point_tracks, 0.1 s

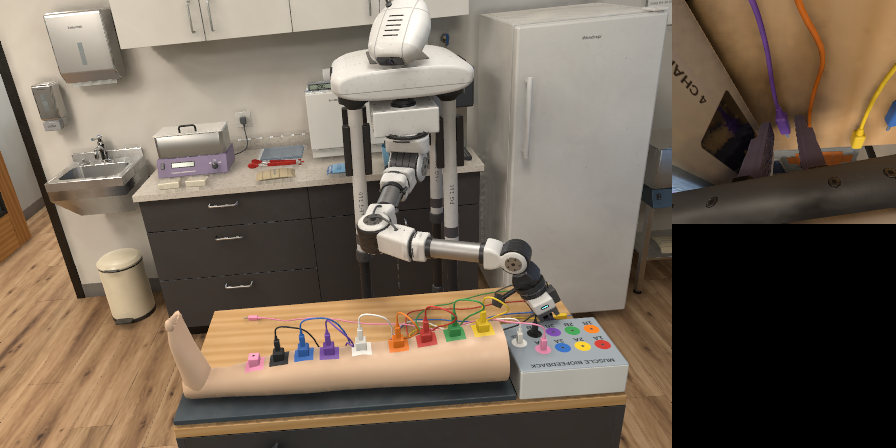R 526 261 1318, 50 83 24, 1 -29 96, 24. Base. Camera 1712, -9 -90 -42
0: (533.0, 291.4, 1.289)
1: (557.0, 335.8, 1.297)
2: (550.1, 327.0, 1.339)
base: (0.000, 0.000, 0.000)

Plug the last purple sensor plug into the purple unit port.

0: (533.0, 291.5, 1.289)
1: (555.3, 333.7, 1.307)
2: (551.7, 329.1, 1.329)
